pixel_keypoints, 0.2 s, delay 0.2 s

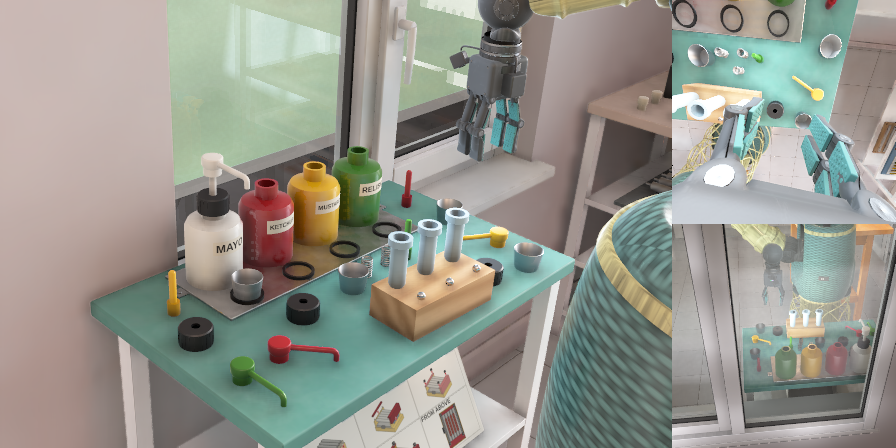R 249 -133 1412, -4 88 46, 83 -23 51, 62. Camera 751, 5 -89 -46

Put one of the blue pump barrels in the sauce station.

R638329468611442469646428468
